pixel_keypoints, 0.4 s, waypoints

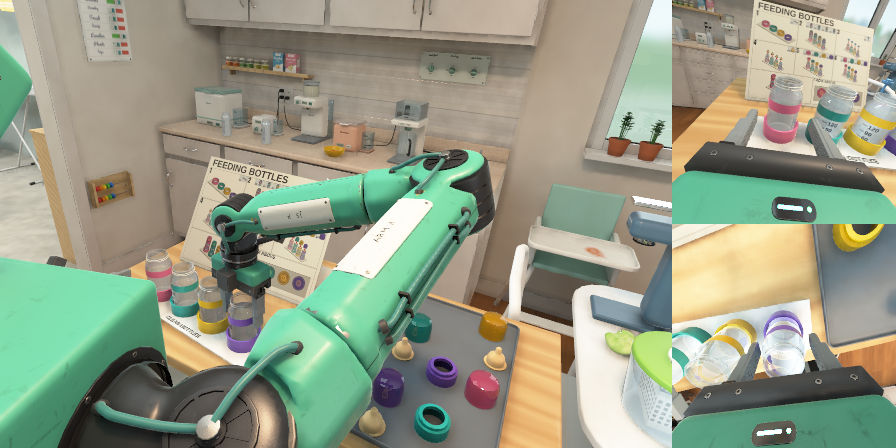R -185 176 790, -6 91 42, 83 28 -48, 72. L -442 127 881, 55 -23 80, 83 29 -48, 76. Base. Camera 585, 6 -91 -42

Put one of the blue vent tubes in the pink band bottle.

R407504452393577456427602454 L243616500314596500289573500
